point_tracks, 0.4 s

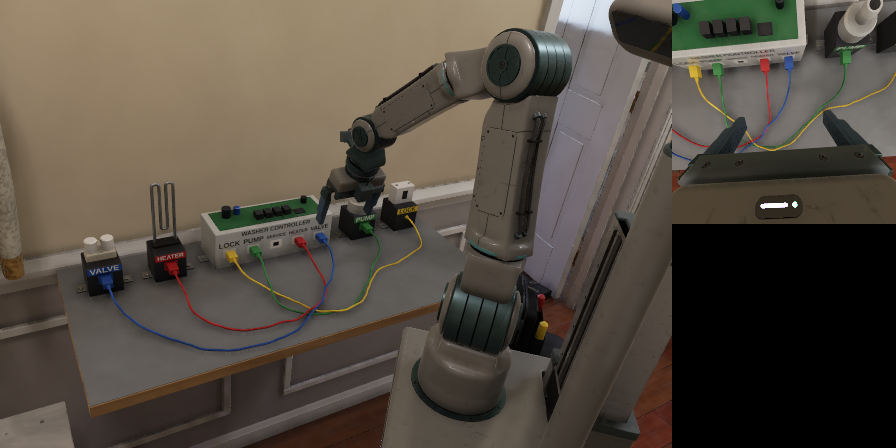R 19 -24 1248, -24 68 69, 87 -17 47, 110. Base. Camera 779, 10 -86 -50
0: (358.7, 171.2, 1.165)
1: (317.7, 217.0, 1.218)
2: (368.7, 207.1, 1.279)
base: (0.000, 0.000, 0.000)

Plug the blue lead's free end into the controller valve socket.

done
